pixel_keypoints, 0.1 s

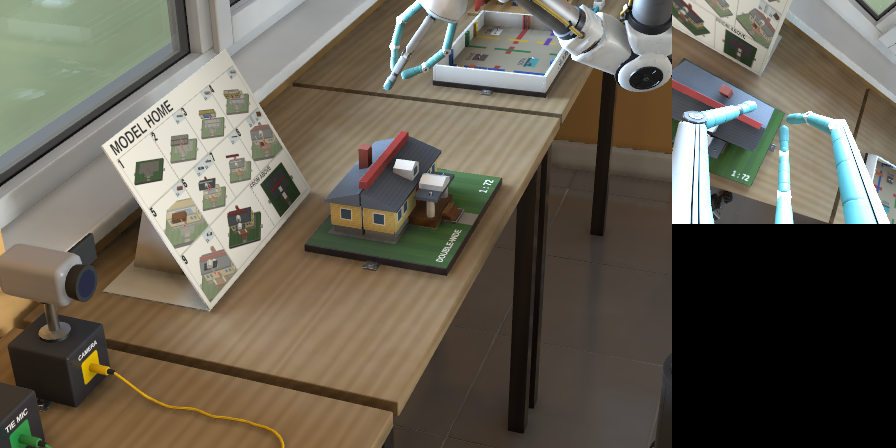R 114 -271 1982, -42 64 65, 39 -52 76, 38, tips 0 -54 200, 9 5 199, -10 6 200. Base. Camera 1750, -4 -87 -48

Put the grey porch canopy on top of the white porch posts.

done
